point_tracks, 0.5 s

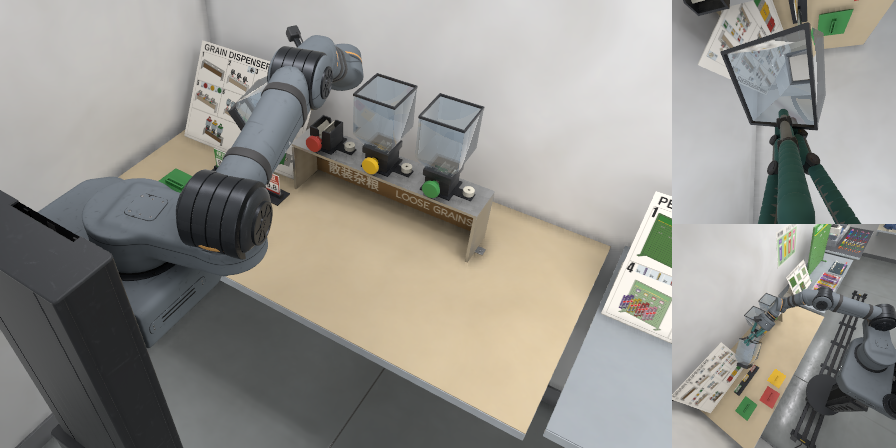R -140 -343 1464, -52 -13 85, -33 94 -6, 9. Base. Camera 1164, -1 -72 -69
0: (299.2, 73.4, 1.363)
1: (277.4, 71.6, 1.465)
2: (273.3, 82.8, 1.463)
base: (0.000, 0.000, 0.000)

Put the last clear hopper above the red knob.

0: (297.2, 46.5, 1.367)
1: (286.9, 59.4, 1.483)
2: (285.3, 67.4, 1.481)
